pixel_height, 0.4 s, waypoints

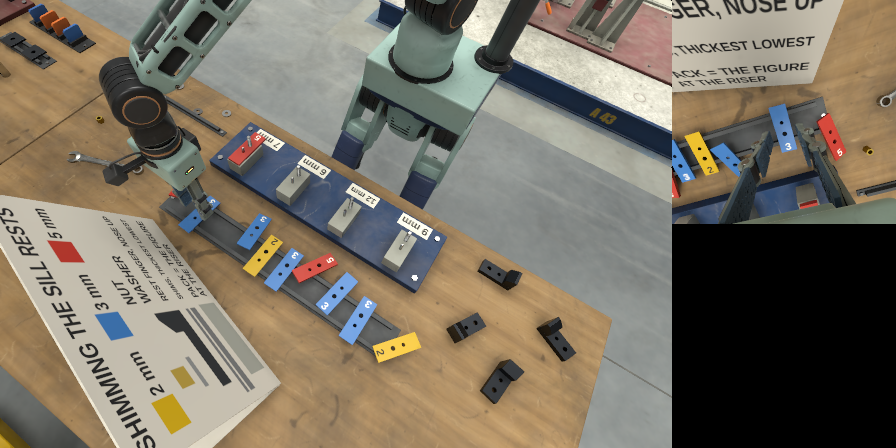R -232 635 370, 1 100 1, -81 0 58, 41. Base. Camera 689, 7 88 47, 100 -8 0

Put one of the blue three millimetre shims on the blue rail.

R193204051499500501500
